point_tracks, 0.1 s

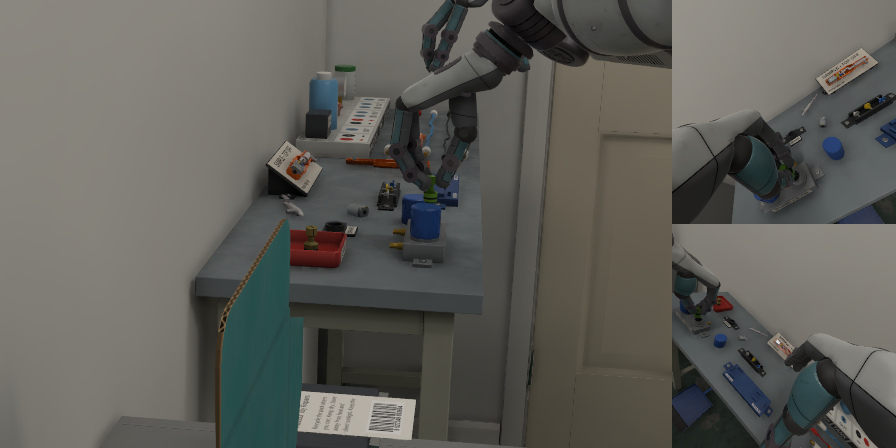R 225 -256 1763, -3 96 27, -98 2 -18, 119, tips 21 -14 152, 30 130 154, 6 130 155. L 127 -65 1468, -3 96 26, 99 5 -9, 3, tips 22 -45 152, 34 -67 154, 9 -69 154. Base. Camera 418, 3 -96 -27
0: (482.8, -17.5, 1.731)
1: (520.0, 60.6, 1.776)
2: (435.2, 60.1, 1.750)
3: (0.021, -0.014, 0.152)
4: (0.030, 0.130, 0.154)
5: (0.006, 0.130, 0.155)
10: (436.3, 82.0, 1.436)
11: (440.2, 173.8, 1.467)
12: (422.9, 172.9, 1.469)
13: (0.022, -0.045, 0.152)
14: (0.034, -0.067, 0.154)
15: (0.009, -0.069, 0.154)
base: (0.000, 0.000, 0.000)

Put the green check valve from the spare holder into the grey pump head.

0: (482.6, -17.3, 1.731)
1: (519.8, 60.7, 1.776)
2: (435.1, 60.3, 1.750)
10: (434.4, 90.4, 1.440)
11: (437.4, 181.7, 1.471)
12: (422.1, 180.9, 1.473)
13: (0.022, -0.054, 0.149)
14: (0.033, -0.063, 0.153)
15: (0.009, -0.064, 0.152)
